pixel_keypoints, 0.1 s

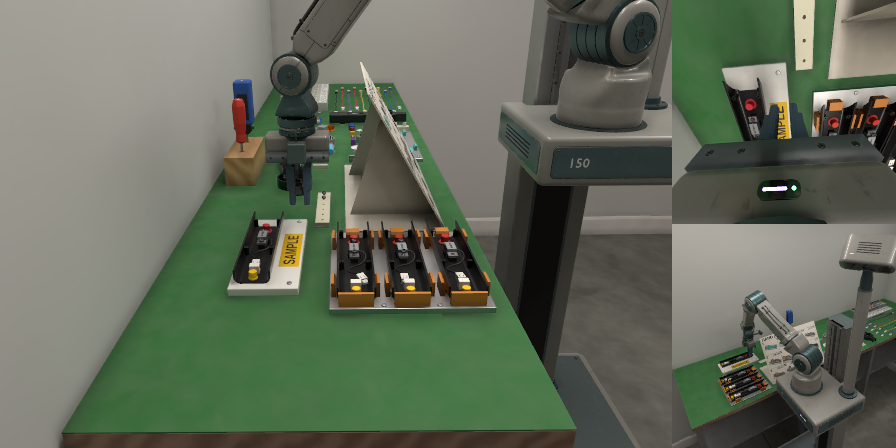R -66 -49 1016, 1 92 40, 100 -1 -1, 15. Base. Camera 446, -1 -91 -40

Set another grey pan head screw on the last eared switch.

R461364500454459500473459500 B444500502
